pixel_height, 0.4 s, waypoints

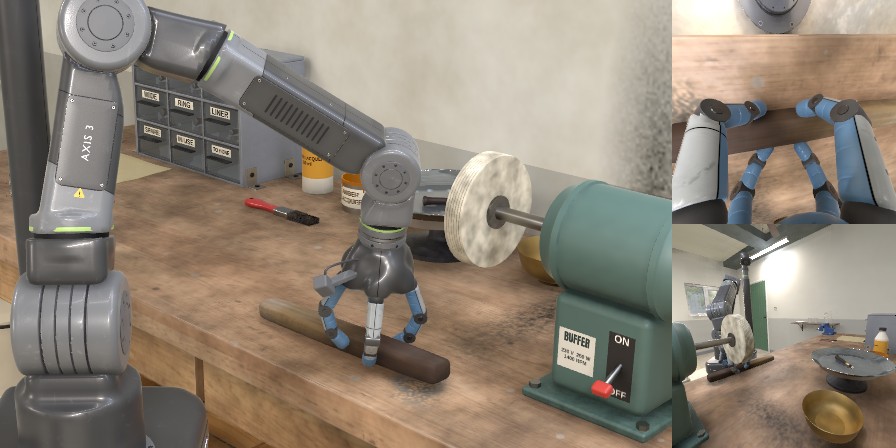R 44 603 1330, -8 98 17, 4 -17 98, 56, tips 0 -38 146, 34 -4 145, -4 34 145, -34 4 145. Camera 632, 0 32 95, 100 0 0

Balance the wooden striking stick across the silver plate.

R363301079505500505485t500513496i486511496m509484495r517486494
